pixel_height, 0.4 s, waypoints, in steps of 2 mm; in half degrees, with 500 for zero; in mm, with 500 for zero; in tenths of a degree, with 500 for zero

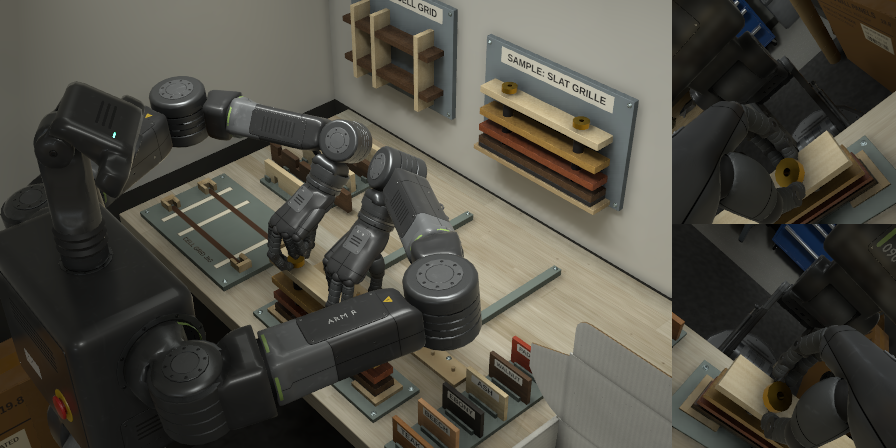R -21 1037 1144, 0 100 0, -73 0 -69, 35, tips 15 22 124, 24 72 125, 6 71 126, -10 40 66, -22 39 60. L -127 1038 1279, 0 100 -1, 84 1 55, 21, tips 16 -28 124, 24 -63 125, 6 -65 125, -10 -43 56, -22 -42 51. Base. Camera 2040, -3 61 80, 100 6 0

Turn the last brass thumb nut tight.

R360307501500505500487t500505500i500493500m500493500r500500500l500500499 L295256501502496500506t500503500i500497500m500497500r500500500l501500500 B500500500
